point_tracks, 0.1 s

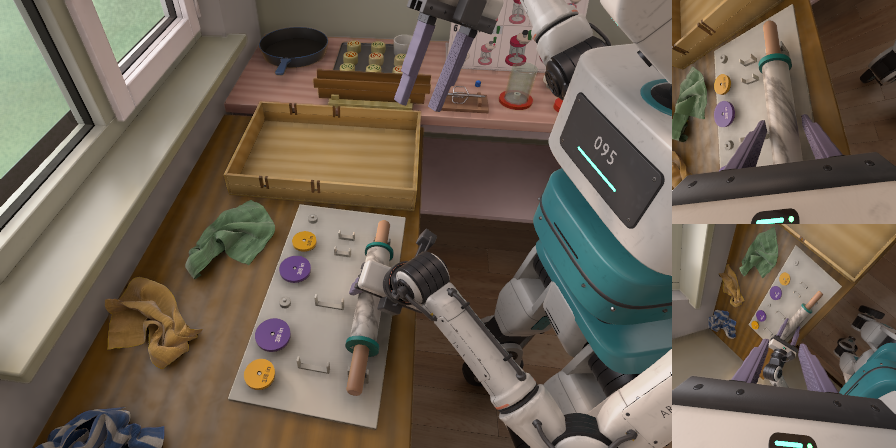R 134 -199 718, -28 84 47, 89 4 46, 56. L 72 144 909, -21 25 94, 92 37 11, 66. Base. Camera 808, -3 -69 -73
0: (449.2, 18.8, 0.661)
1: (399.4, 94.0, 0.700)
2: (437.8, 101.9, 0.735)
10: (390.7, 287.5, 0.796)
11: (390.3, 301.9, 0.914)
12: (351.4, 287.0, 0.904)
base: (0.000, 0.000, 0.000)

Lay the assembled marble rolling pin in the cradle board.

0: (449.2, 18.7, 0.661)
1: (399.4, 93.8, 0.700)
2: (437.8, 101.8, 0.735)
10: (392.4, 287.7, 0.792)
11: (391.7, 302.1, 0.910)
12: (352.7, 287.2, 0.900)
